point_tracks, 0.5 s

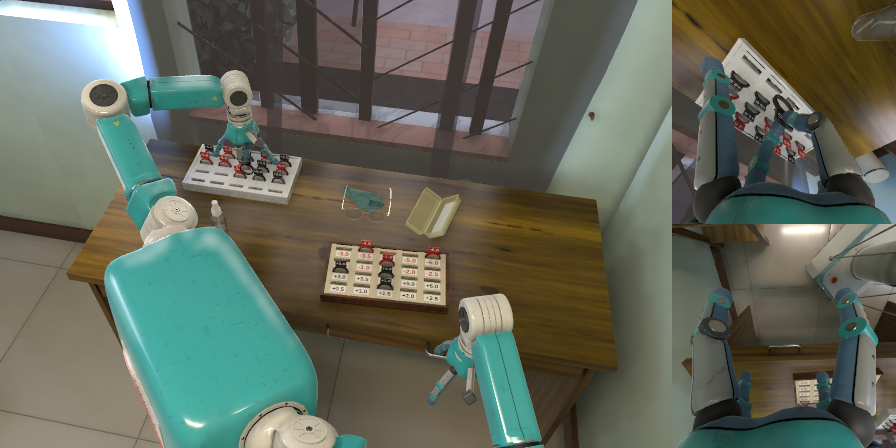R 236 289 1104, 0 67 75, -53 -63 56, 126, tips 0 -73 123, 72 0 123, 0 72 123, -72 0 123. L -236 -172 1554, -1 67 75, -18 73 -66, 0, tips 0 7 123, 81 0 120, 0 -6 123, -78 0 121. Base. Camera 1197, 0 -67 -75
0: (473.8, 346.1, 1.015)
1: (488.8, 411.4, 1.063)
2: (437.6, 349.5, 1.145)
3: (0.000, -0.073, 0.123)
4: (0.072, 0.000, 0.123)
5: (0.000, 0.072, 0.123)
6: (-0.072, 0.000, 0.123)
10: (239.5, 120.5, 1.465)
11: (243.3, 159.6, 1.548)
12: (245.5, 154.6, 1.561)
13: (0.000, 0.007, 0.123)
14: (0.081, 0.000, 0.120)
15: (0.000, -0.006, 0.123)
16: (-0.078, 0.000, 0.121)
base: (0.000, 0.000, 0.000)

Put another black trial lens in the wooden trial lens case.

0: (473.9, 346.1, 1.015)
1: (488.9, 411.3, 1.063)
2: (437.7, 349.5, 1.145)
10: (274.1, 140.5, 1.395)
11: (276.3, 180.3, 1.478)
12: (278.1, 174.8, 1.491)
13: (0.000, 0.000, 0.119)
14: (0.085, 0.000, 0.117)
15: (0.000, 0.005, 0.117)
16: (-0.075, 0.000, 0.122)
